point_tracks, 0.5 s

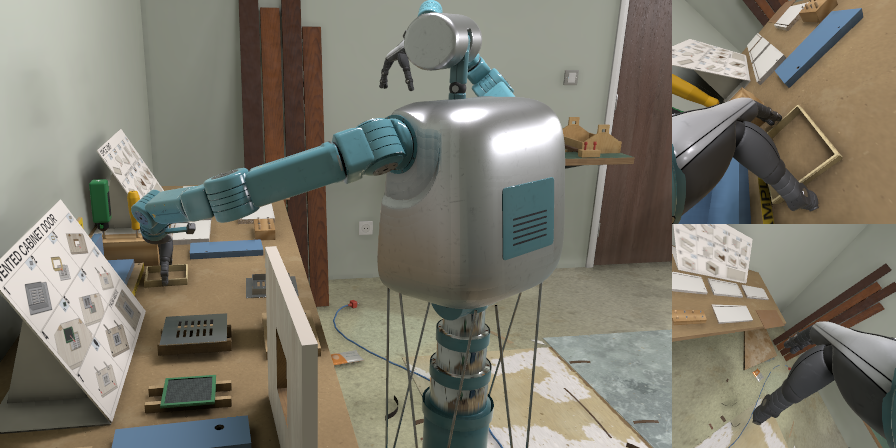R 179 -408 1879, -1 96 29, -63 -23 74, 96, tips 15 -12 123, 21 106 124, 4 106 125. L -426 123 1597, -1 96 28, 21 28 -94, 96, tips 15 21 118, 21 -113 121, 4 -116 120. Base. Camera 602, 1 -96 -29
0: (397.3, 42.4, 1.845)
1: (409.8, 86.0, 1.836)
2: (382.3, 83.3, 1.922)
3: (0.015, -0.012, 0.123)
4: (0.021, 0.106, 0.124)
5: (0.004, 0.106, 0.125)
10: (162.0, 226.1, 1.563)
11: (164.2, 280.3, 1.543)
12: (166.0, 264.0, 1.652)
13: (0.015, 0.021, 0.118)
14: (0.021, -0.113, 0.121)
15: (0.004, -0.116, 0.120)
base: (0.000, 0.000, 0.000)

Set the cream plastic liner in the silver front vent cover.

10: (162.2, 226.7, 1.564)
11: (164.4, 280.9, 1.544)
12: (166.2, 264.5, 1.653)
13: (0.015, 0.013, 0.122)
14: (0.021, -0.097, 0.125)
15: (0.004, -0.107, 0.124)
